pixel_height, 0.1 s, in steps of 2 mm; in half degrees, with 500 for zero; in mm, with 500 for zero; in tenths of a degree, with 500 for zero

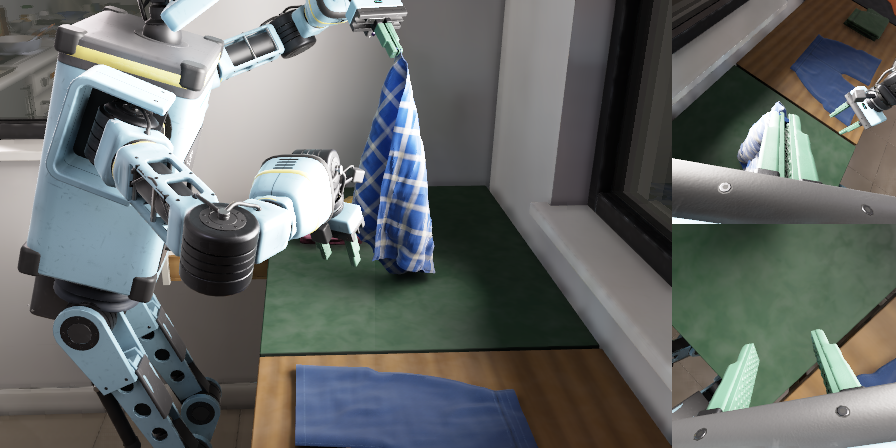R 8 563 1223, 21 91 36, 87 0 -50, 50. L 116 231 1476, 36 64 -68, -89 0 -46, 2. Base. Camera 1533, 0 38 93, 100 0 0

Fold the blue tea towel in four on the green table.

L393049651500500500503 B500500500
